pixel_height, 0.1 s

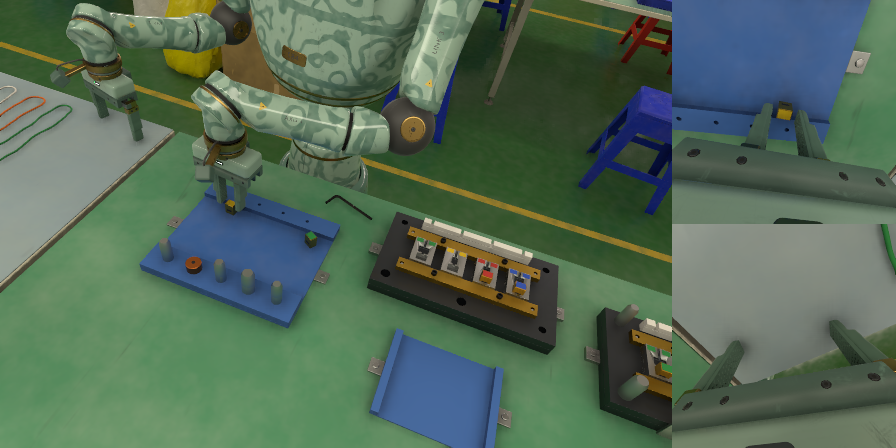R -411 630 851, 0 100 0, -80 0 60, 110. L -131 607 614, 0 100 1, -90 0 44, 30. Base. Camera 644, 8 73 68, 99 -11 0

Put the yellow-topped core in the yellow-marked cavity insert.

R119122014 L230202029500500500500 B500500500
